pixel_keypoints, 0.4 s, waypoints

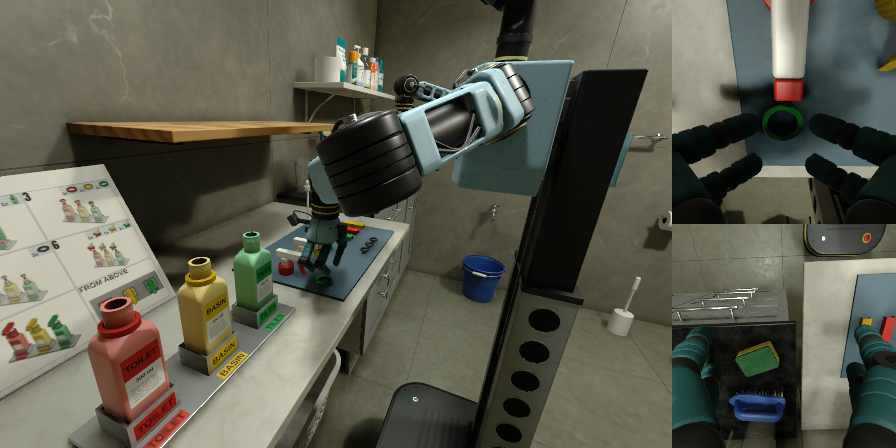R 233 -266 1128, -3 94 34, -43 29 -86, 112, tips 19 -66 131, 19 66 131, -19 66 131, -19 -66 131. L -27 108 702, -3 94 34, 40 -30 87, 33, tips 19 25 109, 19 -24 109, -19 -25 109, -19 25 109. Base. Camera 376, 4 -94 -34

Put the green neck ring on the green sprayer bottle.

R566339499 L489510507493574511482592503t500500500i500500500m500499500r500500500
